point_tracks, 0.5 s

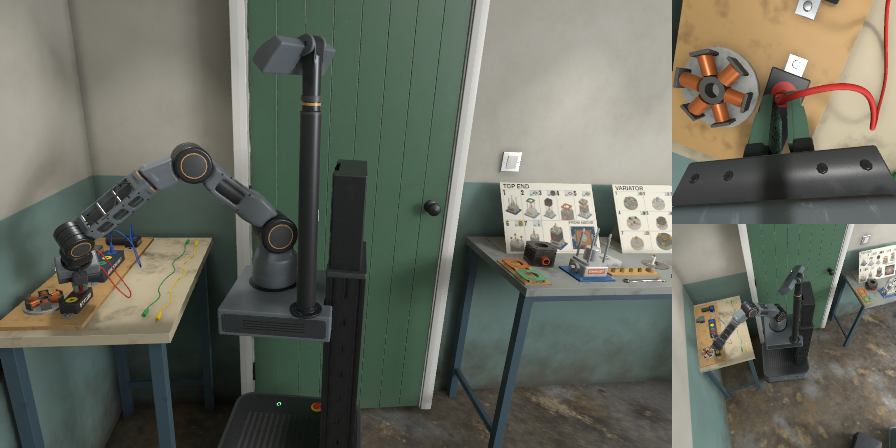R -709 164 1162, -34 66 67, 81 -16 57, 10. Base. Camera 631, 5 -95 -32
0: (75.4, 255.7, 1.082)
1: (72.2, 283.6, 1.154)
2: (84.8, 281.0, 1.171)
base: (0.000, 0.000, 0.000)

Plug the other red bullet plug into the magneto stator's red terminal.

0: (76.5, 262.7, 1.091)
1: (75.3, 289.5, 1.165)
2: (83.8, 287.7, 1.177)
